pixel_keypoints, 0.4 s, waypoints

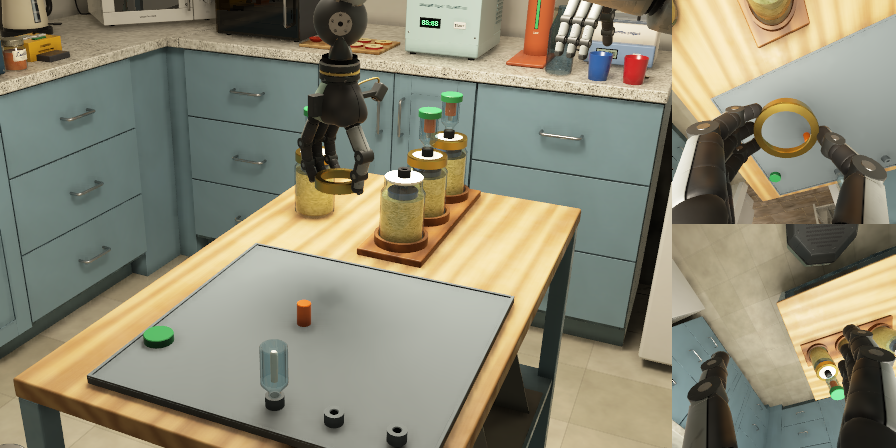R 467 -332 1471, -1 92 40, -67 29 -68, 126, tips 0 -75 145, 23 74 147, 0 74 147, -23 74 147. L 3 -76 1226, -1 91 40, 62 32 -71, 68, tips 0 46 145, 23 -33 146, 0 -40 146, -23 -33 147. Base. Camera 615, 1 -92 -40

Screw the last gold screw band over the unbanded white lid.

R760135500 L558289586572402591538387574t500474496i500515497m500514498r500515497 B500500500
